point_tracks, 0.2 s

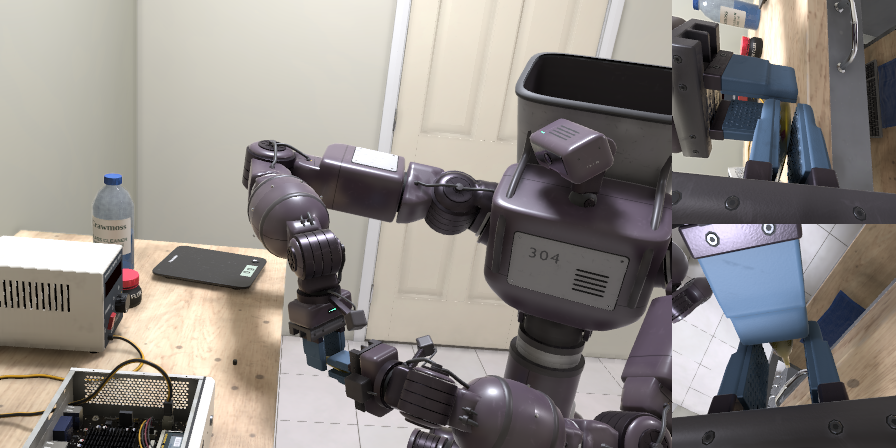R -17 213 1037, 9 96 26, -72 24 -65, 29. L 8 223 1014, -68 -10 72, 11 97 23, 10. Camera 1516, 10 -94 -34
0: (317.4, 285.4, 1.006)
1: (335.5, 349.3, 1.053)
2: (313.3, 360.8, 1.021)
10: (397.4, 385.4, 0.927)
11: (341.2, 372.7, 1.018)
12: (339.2, 355.1, 1.010)

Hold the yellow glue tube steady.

0: (317.6, 285.5, 1.006)
1: (337.2, 348.6, 1.055)
2: (311.8, 361.7, 1.018)
10: (397.4, 385.5, 0.927)
11: (341.2, 372.6, 1.018)
12: (339.3, 355.3, 1.011)
